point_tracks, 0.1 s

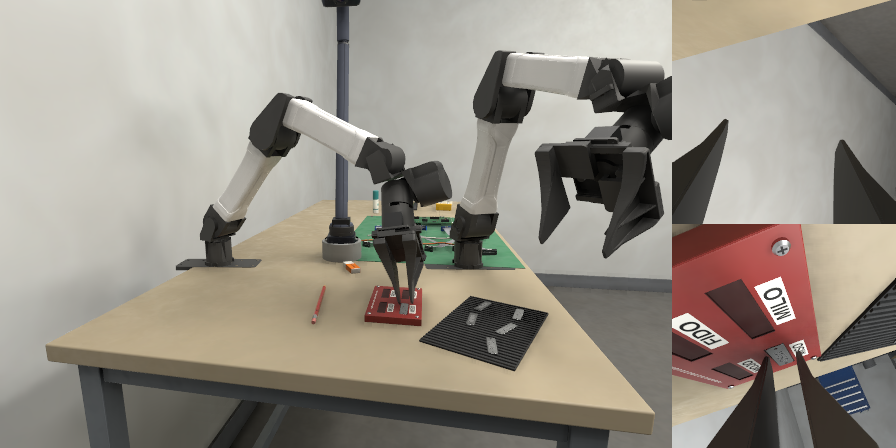R 117 123 664, -5 86 -50, 95 -12 -29, 18. L 296 22 486, -72 63 -30, 50 17 -85, 75. Camera 1096, -2 -98 -19
0: (401.4, 233.6, 0.724)
1: (393.0, 296.5, 0.669)
2: (415.4, 295.1, 0.658)
10: (622.4, 181.9, 0.521)
11: (616.4, 248.9, 0.445)
12: (538.1, 233.2, 0.526)

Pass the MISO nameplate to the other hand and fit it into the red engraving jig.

0: (401.0, 233.7, 0.723)
1: (392.8, 296.3, 0.667)
2: (413.8, 295.1, 0.657)
10: (622.6, 181.9, 0.521)
11: (616.3, 249.0, 0.445)
12: (538.3, 233.2, 0.526)
